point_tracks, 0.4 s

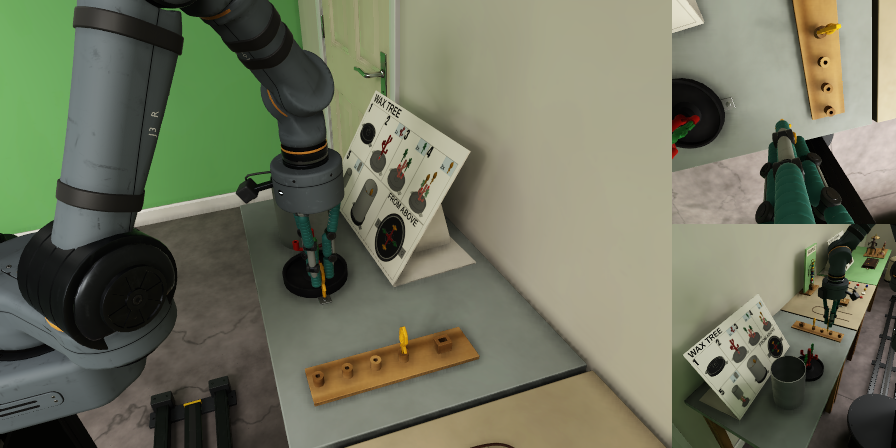R -27 78 731, 7 84 53, 71 33 -62, 17. Base. Camera 1389, -7 -84 -54
0: (310.5, 207.3, 0.667)
1: (310.3, 267.0, 0.743)
2: (326.0, 276.1, 0.720)
base: (0.000, 0.000, 0.000)

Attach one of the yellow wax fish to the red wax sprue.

0: (291.5, 166.6, 0.730)
1: (294.0, 225.8, 0.804)
2: (305.8, 231.8, 0.785)
